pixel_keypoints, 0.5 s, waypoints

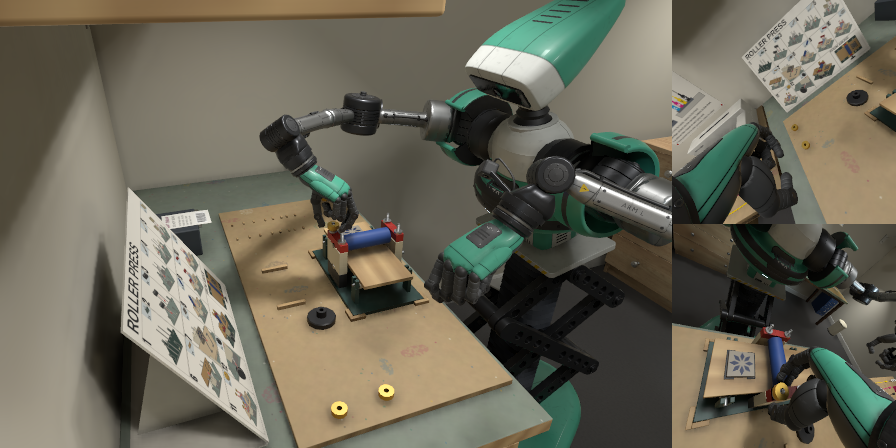R -6 -2 991, 0 88 48, 98 11 -18, 33, tips 17 22 125, 23 70 125, 6 70 125, -10 40 66, -22 39 59. L 184 116 697, -2 88 47, 93 -16 32, 12, tips 17 -28 107, 17 -66 108, 7 -43 74, -10 -40 66, -21 -39 59. Base. Camera 1415, 1 -88 -47

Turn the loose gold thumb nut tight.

R496420500488496498504499501t499513497i500494500m500495500r500500500l500500500 L632508501630608502610616499t500500500i500500500m500500500r500500499l501500500 B500500500
